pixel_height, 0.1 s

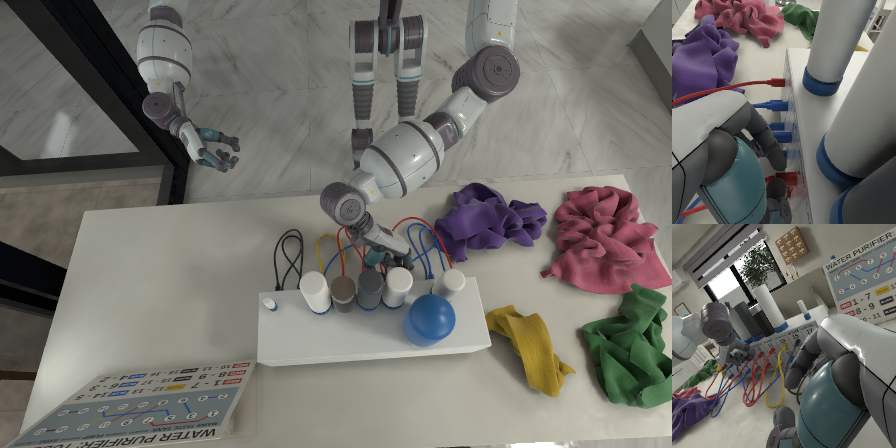R -310 788 592, 90 43 -4, 4 -17 -98, 12, tips 24 35 133, 26 81 136, 9 54 93. L 86 872 253, -5 82 -58, -95 -22 -23, 1, tips 18 -44 133, 27 -74 137, 9 -56 78. Base. Camera 970, -5 90 43, 100 5 0

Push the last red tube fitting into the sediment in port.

R238155183500500500501t499500500i500501500m500500500 L386269119497512495508t502507500i499493499m500501504 B500500500
